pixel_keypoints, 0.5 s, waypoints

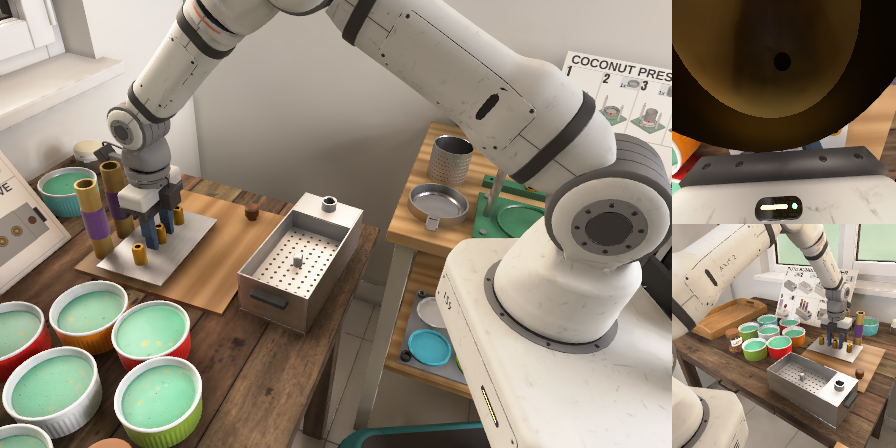R -320 19 838, -10 78 62, 29 -58 76, 37. Base. Camera 561, 9 -78 -62

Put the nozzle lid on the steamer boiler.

R314432500321520517327510483 B500500500
